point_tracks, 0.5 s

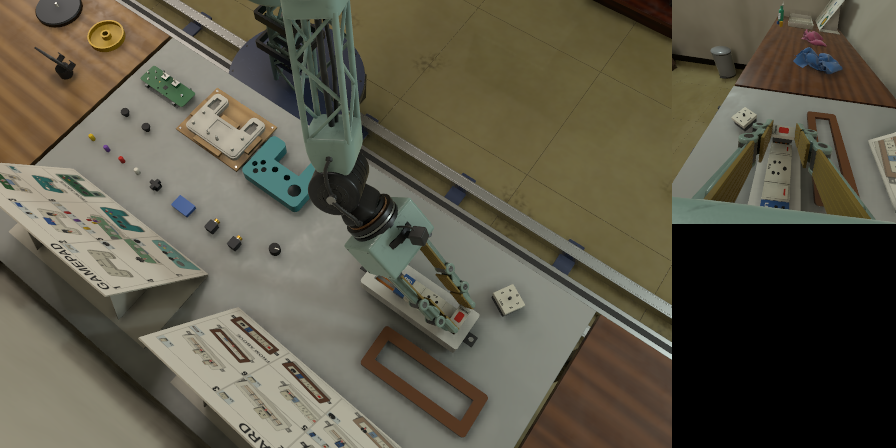R 215 157 1039, 62 67 40, -61 74 -29, 44. Base. Camera 1124, -3 -39 -92
0: (415.3, 266.6, 0.991)
1: (461.6, 295.1, 1.049)
2: (442.7, 322.2, 1.030)
base: (0.000, 0.000, 0.000)

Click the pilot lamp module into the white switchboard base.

0: (415.0, 267.8, 0.998)
1: (459.8, 297.9, 1.054)
2: (443.5, 321.1, 1.038)
